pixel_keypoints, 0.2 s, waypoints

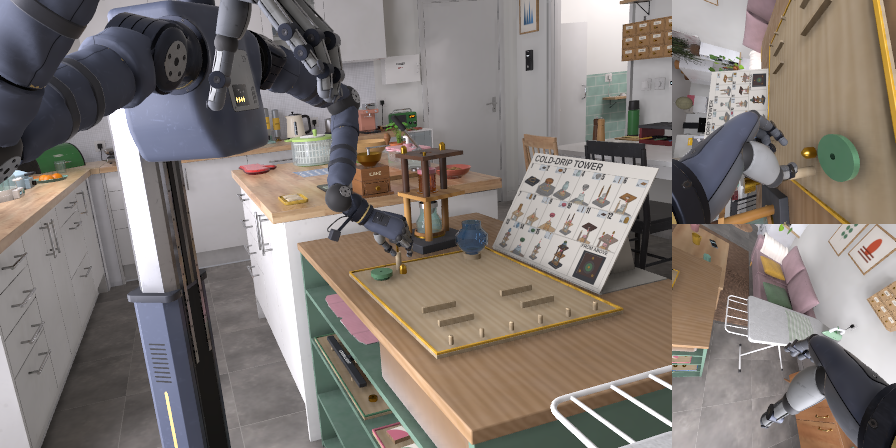R -60 -124 509, 9 97 24, 96 -3 -26, 96, tips 15 -12 123, 21 106 124, 4 106 125, -13 107 122, -28 104 102. L 171 76 1418, 42 65 63, -82 -2 57, 17, tips 15 -24 124, 15 -69 125, 6 -43 74, -10 -40 66, -21 -39 59. Base. Camera 496, -9 -97 -24

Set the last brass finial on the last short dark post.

R419118499 L548510507559553505570554508t500500500i500499500m500500500r500500500l500500500 B500500500
